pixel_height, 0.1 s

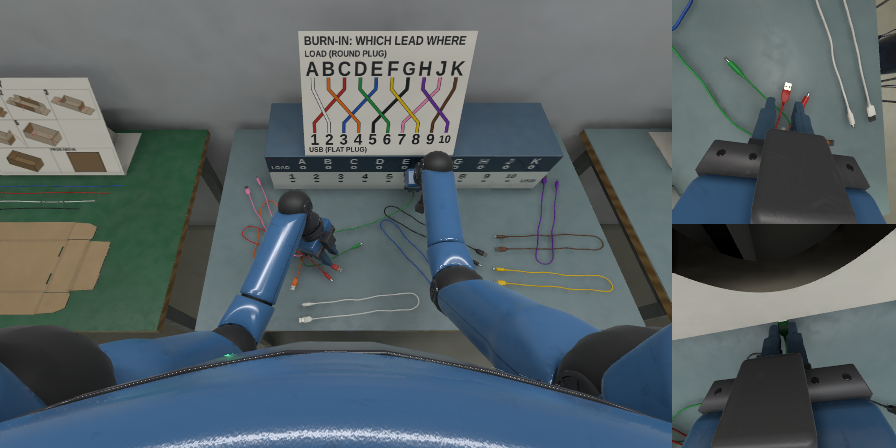R 243 806 559, 0 93 38, 100 0 0, 13. L -17 804 326, 33 93 -16, -44 0 -90, 26. Base. Head 0 62. Camera 863, 0 88 47, 100 0 0

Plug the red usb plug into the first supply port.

R413185057500500500487 L329255059 B500500500 E499500
